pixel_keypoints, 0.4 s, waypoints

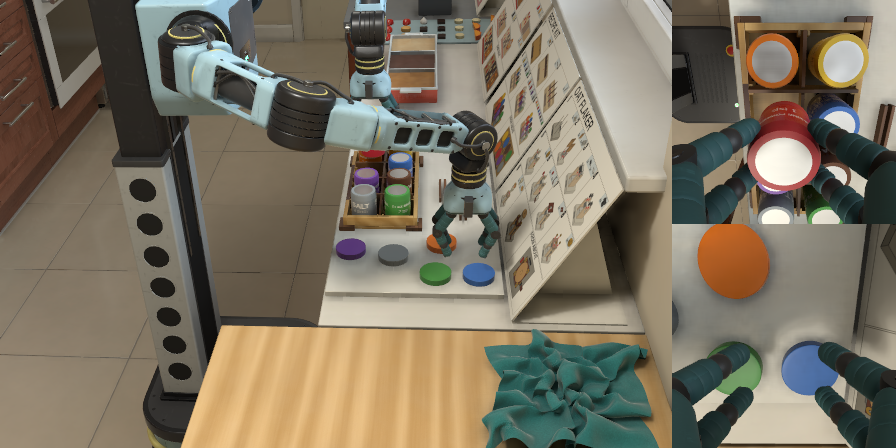R 233 37 1486, 4 84 55, 99 2 -11, 47, tips 18 -31 130, 19 32 131, -19 31 131, -19 -32 131. L 77 -200 1733, 6 84 54, 99 1 -12, 32, tips 19 24 130, 19 -24 130, -19 -25 131, -19 24 131. Base. Camera 1673, -5 -84 -54

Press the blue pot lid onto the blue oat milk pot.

R644460489621545489662547489t500500500i500501500m500500500r500499500 L528298507538376507521376506t499487496i500522492m500523492r500477491 B500500500
